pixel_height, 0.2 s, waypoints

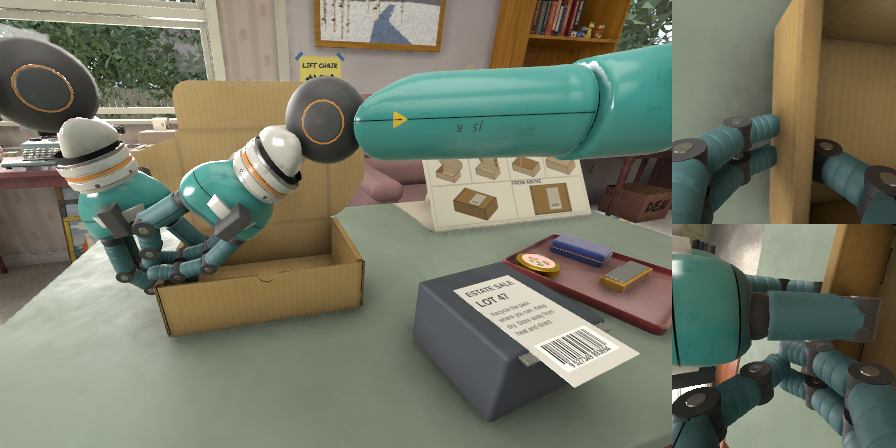R -194 159 274, -79 61 2, 56 72 41, 0, tips 0 -4 145, 12 4 146, -12 3 146. L -206 212 323, 16 96 24, 95 -22 22, 5, tips 0 12 144, 12 -10 145, -12 -11 145. Base. Camera 250, 0 39 92, 100 0 0

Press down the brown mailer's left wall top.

R163267081500500500500t500503499i500498499m500500500 L179279034500500500495t500488494i500506498m500507497
